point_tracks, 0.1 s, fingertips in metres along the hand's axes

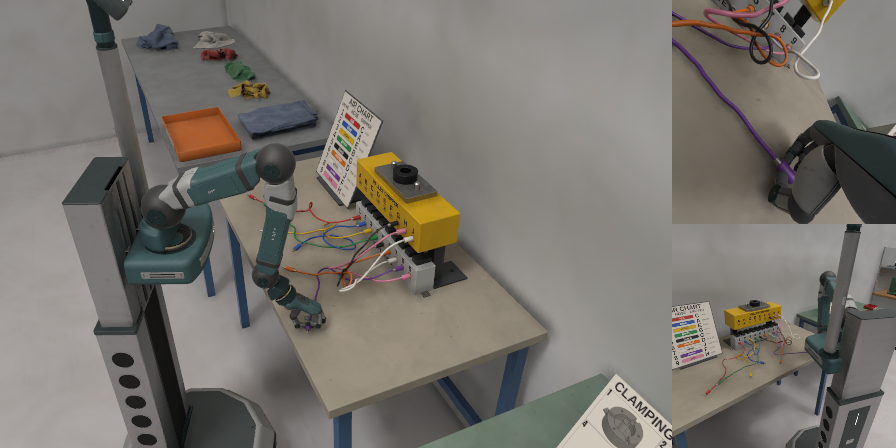R -80 313 1758, 1 87 50, 100 0 -2, 2, tips 17 34 106, 18 58 107, 6 43 69. Base. Camera 2060, -1 -83 -56
0: (306.8, 295.9, 1.698)
1: (304.5, 328.4, 1.758)
2: (311.9, 328.4, 1.758)
3 thumb: (0.017, 0.034, 0.106)
4 index: (0.018, 0.058, 0.107)
5 middle: (0.006, 0.043, 0.069)
base: (0.000, 0.000, 0.000)

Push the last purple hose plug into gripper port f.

0: (305.6, 293.0, 1.712)
1: (305.1, 329.0, 1.756)
2: (311.8, 328.1, 1.758)
3 thumb: (0.018, 0.036, 0.104)
4 index: (0.019, 0.055, 0.106)
5 middle: (0.006, 0.043, 0.066)
